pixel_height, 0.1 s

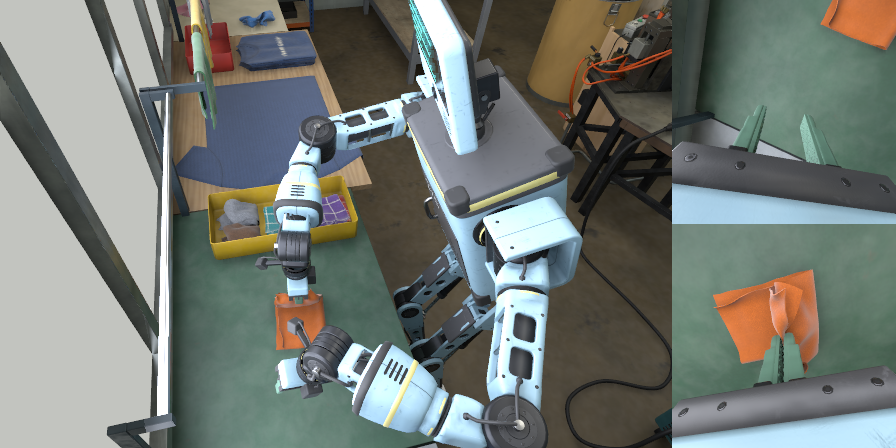R -81 1004 632, 0 100 -2, -11 2 99, 3. L -76 922 369, -36 93 10, 90 32 31, 44. Base. Camera 1086, 1 75 66, 100 -2 0

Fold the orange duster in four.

R298306071499500501497 L292384163 B500500500
